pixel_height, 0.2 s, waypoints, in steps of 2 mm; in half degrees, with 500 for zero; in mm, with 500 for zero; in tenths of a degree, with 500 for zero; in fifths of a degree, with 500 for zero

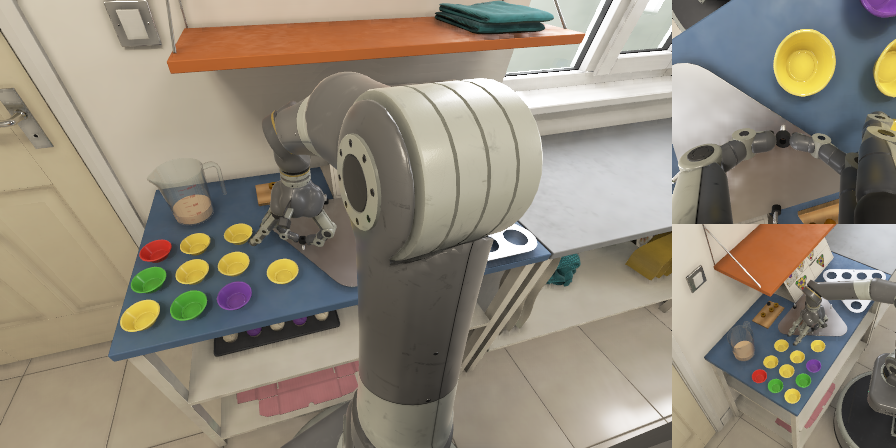R -81 522 515, 0 100 0, -97 0 23, 16, tips 0 -22 158, 30 112 168, 0 17 160, -30 111 168. Base. Head -31 42. Camera 1319, 0 67 74, 100 0 0

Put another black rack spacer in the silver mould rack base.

R302246388500500500485t500502499i500505496m500497499r500500500 B501500500 E505499
